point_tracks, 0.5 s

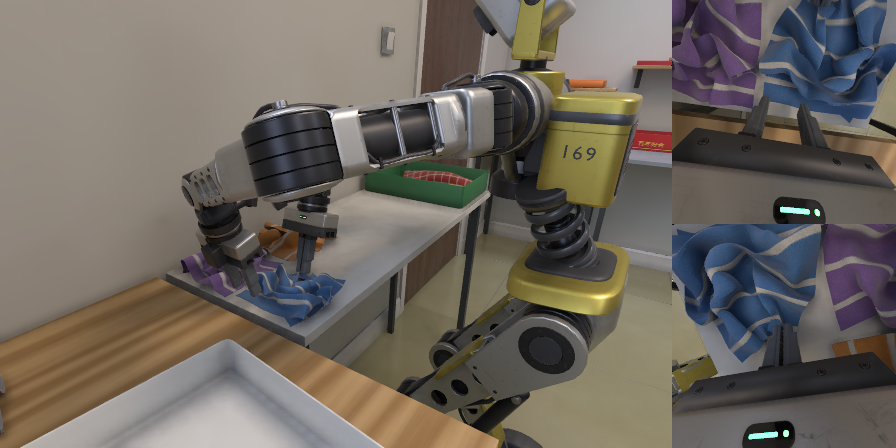R -68 90 865, -15 98 11, -80 -19 57, 2. L -168 112 761, 17 82 55, 79 22 -57, 40. Base. Camera 413, 1 -94 -35
0: (310.7, 209.7, 0.851)
1: (306.7, 267.3, 0.859)
2: (298.7, 264.7, 0.871)
10: (223.7, 231.3, 0.695)
11: (255.4, 288.5, 0.744)
12: (233.9, 278.6, 0.779)
base: (0.000, 0.000, 0.000)

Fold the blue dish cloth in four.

0: (317.7, 197.5, 0.862)
1: (311.3, 254.2, 0.871)
2: (304.2, 251.7, 0.882)
10: (233.4, 231.9, 0.718)
11: (257.0, 292.7, 0.756)
12: (235.7, 282.8, 0.790)
